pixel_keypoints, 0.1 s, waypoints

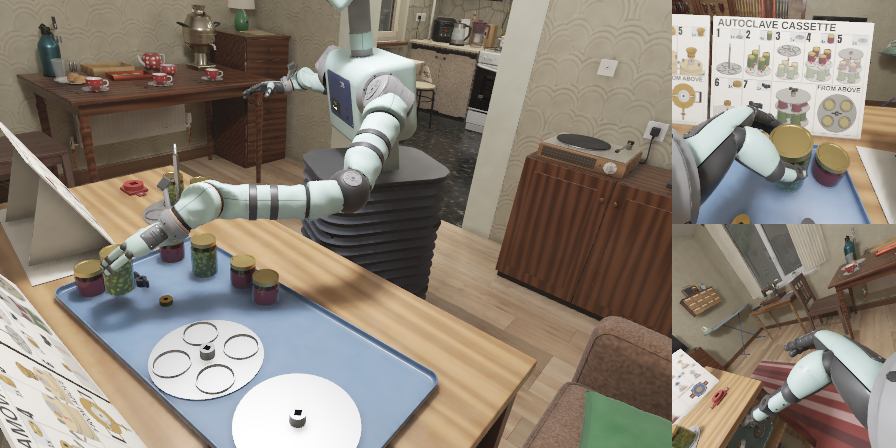R -292 -469 1708, -48 61 -63, -86 -20 47, 81, tips 13 -10 103, 18 89 104, 3 90 105. L -418 68 899, -75 46 48, 30 -42 86, 48, tips 12 -9 105, 17 -69 105, 3 -69 105. Base. Camera 607, 8 -89 -45

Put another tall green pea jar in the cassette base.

R438286501430308501409305501 L315446473289485468269503480t502479497i500515498m501509499 B500499499
